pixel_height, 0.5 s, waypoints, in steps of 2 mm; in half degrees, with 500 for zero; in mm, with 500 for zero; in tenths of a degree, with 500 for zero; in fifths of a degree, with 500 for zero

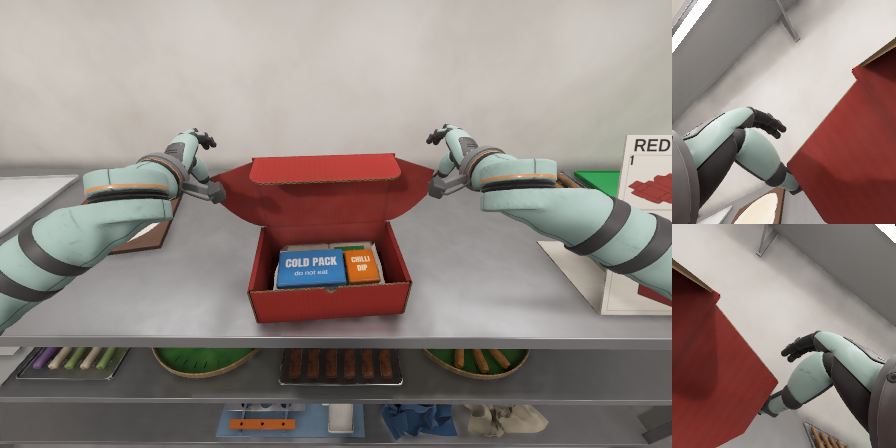R 181 225 481, -21 69 69, 10 -69 72, 69, tips 13 -1 104, 18 80 106, 3 80 105. L -224 224 460, 11 69 72, 21 69 -69, 69, tips 13 2 104, 17 -80 105, 3 -79 105. Base. Head 0 24. Camera 1282, 0 62 79, 100 0 0

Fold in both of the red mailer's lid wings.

R427169527500500501499t501500501i500500500m500500500 L215174528500500500499t500499501i501499500m500500500 B500500500
